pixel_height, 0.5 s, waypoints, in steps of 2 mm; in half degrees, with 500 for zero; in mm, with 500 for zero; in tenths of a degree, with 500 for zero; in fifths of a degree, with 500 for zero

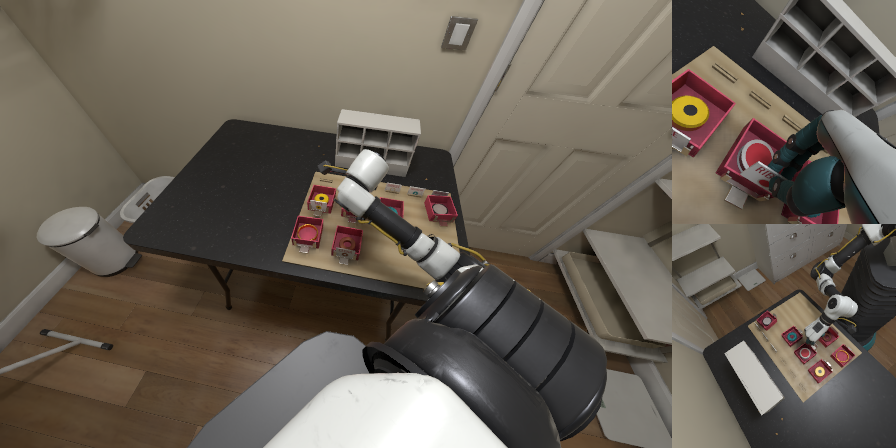R 92 532 516, 1 100 0, 18 0 98, 0, tips 15 39 124, 24 52 125, 6 53 125, -11 42 56, -22 42 51. Base. Head -40 49. Camera 1387, 4 79 61, 100 -5 0

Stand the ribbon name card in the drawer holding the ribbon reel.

R355201418499501498500t501508498i499497499m500498499r500500500l501499501 B500500500
